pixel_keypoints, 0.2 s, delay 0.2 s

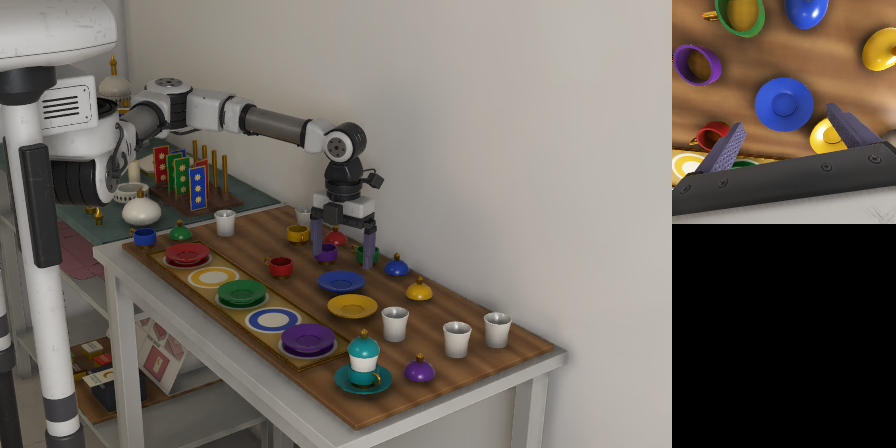R 12 59 1795, -2 93 37, 83 22 -51, 105. Base. Camera 1555, 1 -93 -37

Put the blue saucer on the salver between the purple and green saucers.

R506462501479539501533561501 B500500500
